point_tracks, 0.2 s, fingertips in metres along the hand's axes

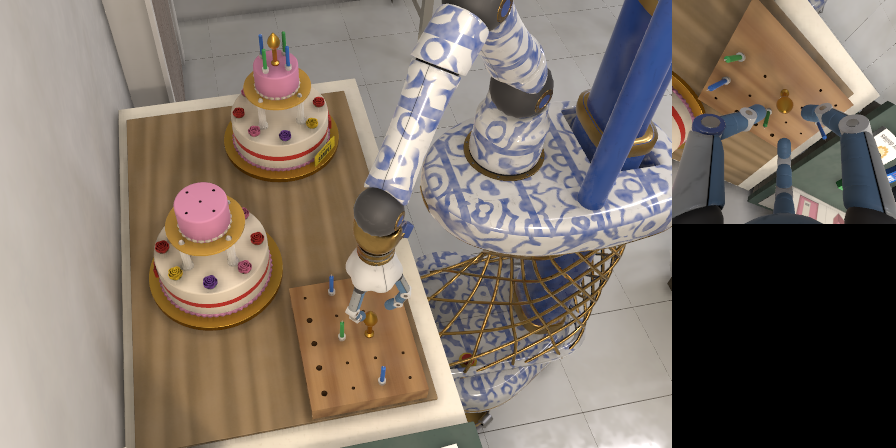R 61 134 1234, -1 61 79, 39 73 -56, 47, tips 0 -32 146, 27 15 146, -27 16 147. Base. Camera 1217, 0 -61 -79
0: (373.7, 261.1, 1.138)
1: (362.5, 285.3, 1.252)
2: (378.5, 315.7, 1.215)
3 thumb: (0.000, -0.032, 0.146)
4 index: (0.027, 0.015, 0.146)
5 middle: (-0.027, 0.016, 0.147)
base: (0.000, 0.000, 0.000)

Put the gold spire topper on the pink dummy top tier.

0: (373.8, 264.2, 1.145)
1: (362.6, 288.0, 1.259)
2: (378.8, 318.8, 1.221)
4 index: (0.028, 0.016, 0.146)
